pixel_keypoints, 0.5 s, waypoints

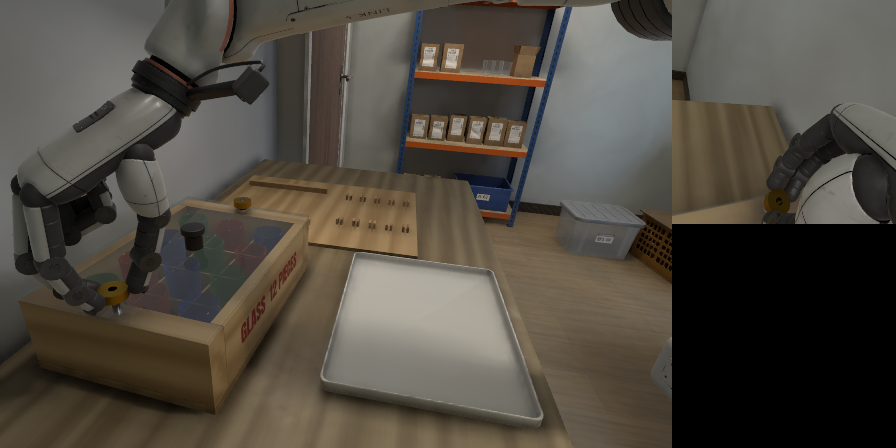R -230 61 409, -6 91 41, -80 20 -56, 20, tips 20 45 176, 34 86 178, 8 86 178, -14 61 79, -31 59 72. Base. Camera 376, 6 -90 -42

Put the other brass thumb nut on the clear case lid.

R256427506292588495265599515t501511497i499494498m500496499r500500500l501500500 B500500500
